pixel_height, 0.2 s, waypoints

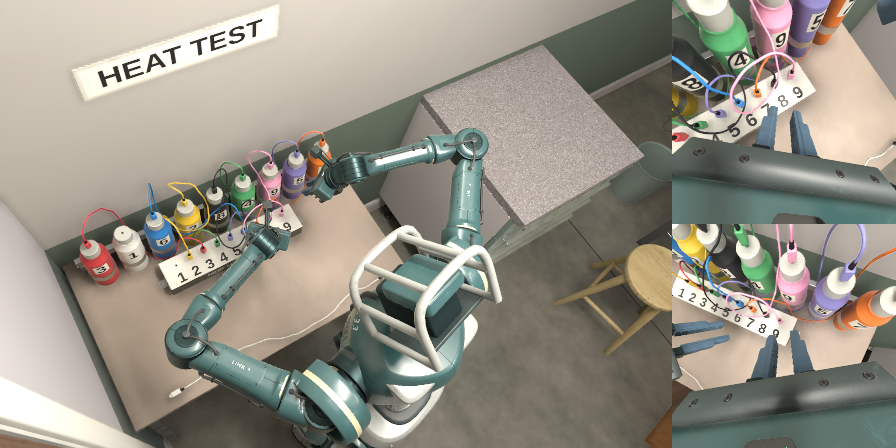R 114 1300 752, -46 86 20, 39 -1 92, 19. L 21 1370 650, 9 81 58, 98 3 -20, 19. Base. Camera 1545, 13 89 44, 99 -15 0

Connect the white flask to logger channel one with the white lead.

R331210211489475463500 L249259191486545505500 B500500500
